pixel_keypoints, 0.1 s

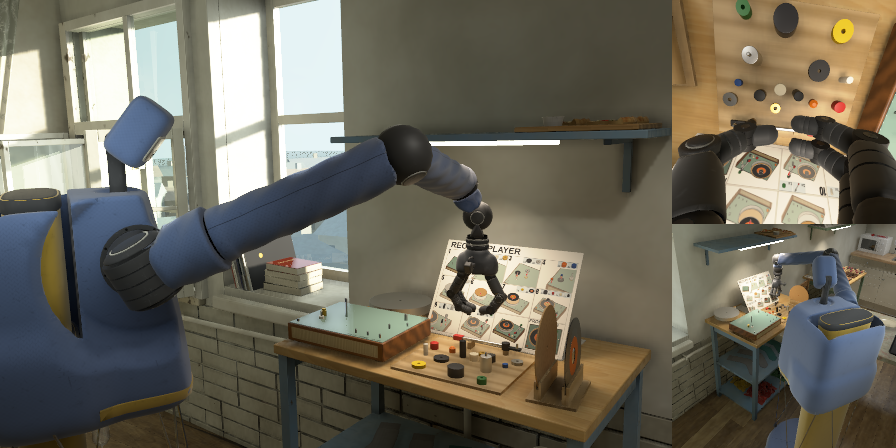R 377 239 1637, 2 99 15, -83 -7 55, 13, tips 0 -19 159, 15 17 160, -15 17 160. Base. Camera 623, -3 -99 -15

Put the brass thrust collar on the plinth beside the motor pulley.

R645593500649658501640657498t500500500i500500500m500500500
